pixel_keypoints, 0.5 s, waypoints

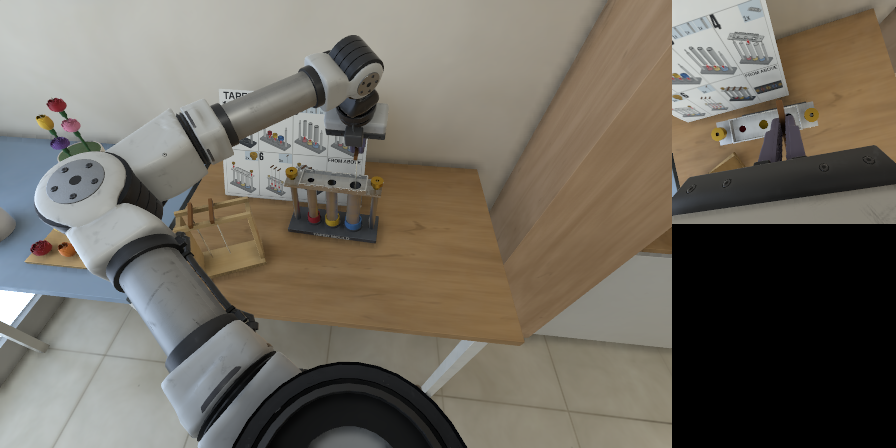R 46 -165 664, 8 27 96, 99 12 -12, 7. Base. Head 6 50. Camera 1464, 0 -64 -77

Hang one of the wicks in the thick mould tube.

R517386601514423583523425585
